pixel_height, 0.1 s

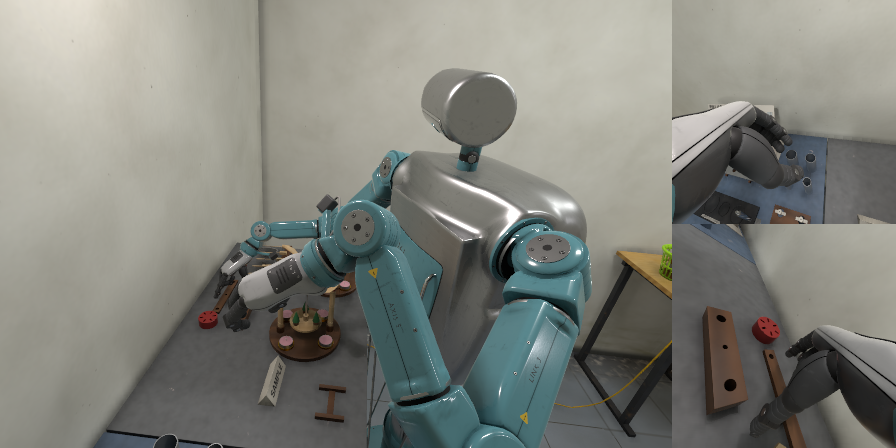R -294 739 946, -8 99 -8, -77 -11 -63, 68, tips 15 -10 124, 15 102 125, 6 44 74. L -91 356 410, -25 88 40, 85 0 53, 31, tips 15 -23 125, 22 -69 125, 4 -70 125. Base. Camera 784, 3 44 90, 100 -7 0

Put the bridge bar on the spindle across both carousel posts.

R231289045497506496483t500511500i500485498m500500500 L257310428500500500501t500501500i500499500 B500500500
